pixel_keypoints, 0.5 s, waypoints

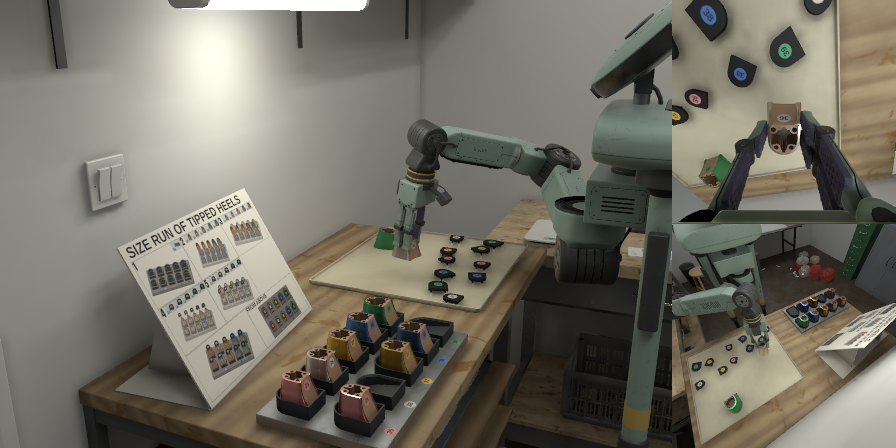R 172 34 1584, -12 91 40, -66 22 -71, 40. Base. Camera 1451, -2 -96 -29

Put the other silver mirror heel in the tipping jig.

R573448409572523408560532410 B500500500
